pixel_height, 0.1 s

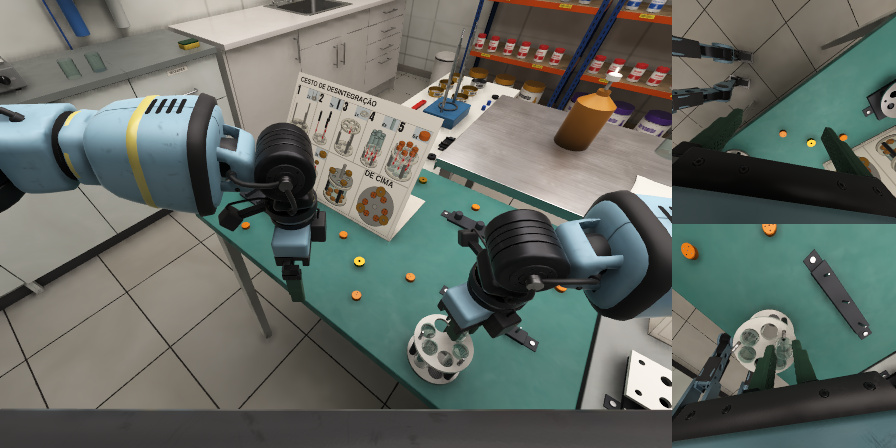R 206 464 199, -1 100 0, 94 0 34, 23. L -59 410 289, 1 100 0, 1 0 100, 110. Base. Head 0 47. Camera 560, 0 73 68, 100 0 0

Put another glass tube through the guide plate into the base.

R460329092500500500477 L301263150 B500500500
